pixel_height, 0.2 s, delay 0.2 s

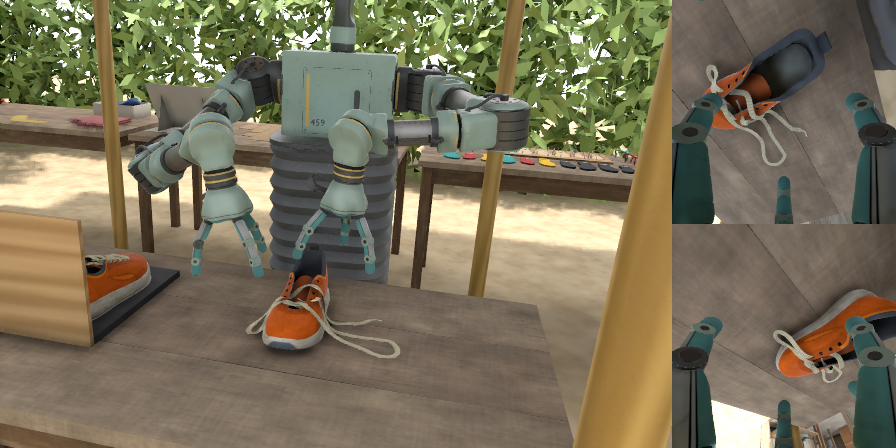R -168 410 972, 20 98 -4, 98 -20 9, 142, tips 0 -82 146, 71 41 147, -71 41 146. L 21 400 1015, -9 100 2, 18 0 98, 142, tips 0 82 147, 71 -41 146, -71 -41 146. Base. Camera 535, 1 32 95, 100 -5 0

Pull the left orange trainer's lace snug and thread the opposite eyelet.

R254275125500504493500t500499500i500500500m499499500 L320246133496571475500t500500500i500500500m500500500 B500500500
